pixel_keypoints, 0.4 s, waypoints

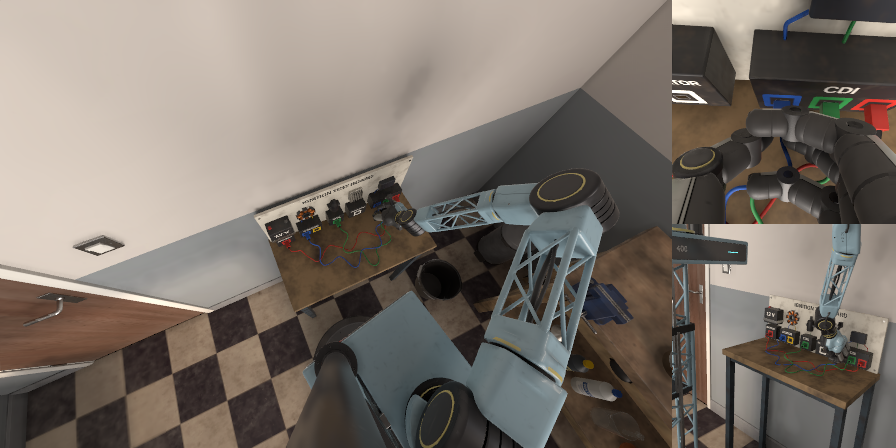R 225 -62 1201, -25 -20 95, 91 -37 16, 8, tips 0 -23 178, 30 -20 145, 0 9 174, -30 -21 143. Base. Head 56 66. Camera 1132, 0 -41 -91

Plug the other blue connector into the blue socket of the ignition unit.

R557486501541482500550477502t500495501i500500500m500511504r500500500 B500500500
